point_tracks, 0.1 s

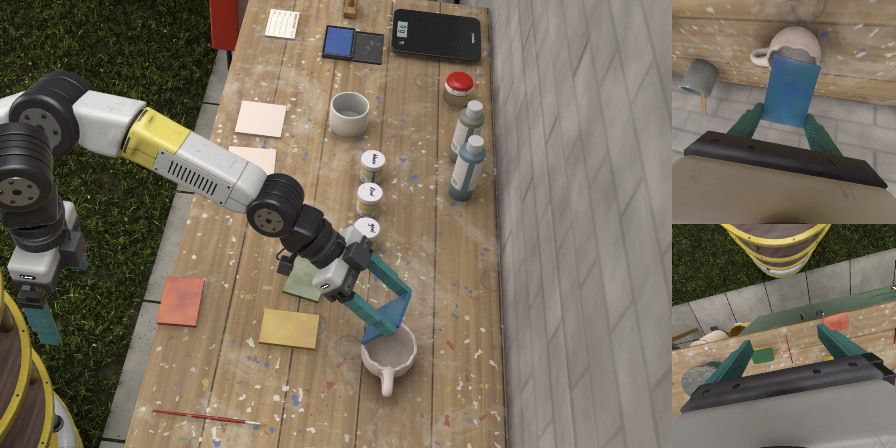R -369 100 1061, -8 62 78, 10 -77 63, 110. L 94 136 1258, 71 63 32, 34 -70 63, 69. Camera 1211, 7 -62 -78
0: (44.1, 243.4, 0.967)
1: (47.3, 338.2, 1.020)
2: (77.5, 258.3, 1.102)
10: (341.2, 262.0, 1.220)
11: (401.7, 287.0, 1.286)
12: (385.5, 329.7, 1.230)

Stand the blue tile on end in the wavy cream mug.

0: (44.1, 243.3, 0.968)
1: (47.4, 338.0, 1.020)
2: (77.6, 258.2, 1.102)
10: (353.7, 274.6, 1.221)
11: (418.6, 298.2, 1.274)
12: (404.0, 337.5, 1.226)
